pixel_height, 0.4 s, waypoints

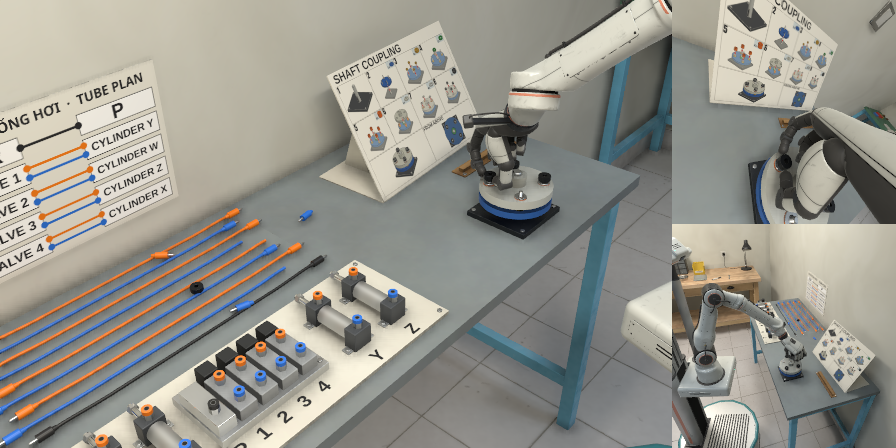R 289 800 1326, 0 100 0, -11 0 99, 13, tips 15 42 155, 35 88 156, 9 64 98, -14 59 88, -31 58 79. Base. Camera 880, -2 56 83, 100 4 0

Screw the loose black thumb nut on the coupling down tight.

R490180080500500500487t500513498i500487497m500500500r500500500l501500499 B500500500
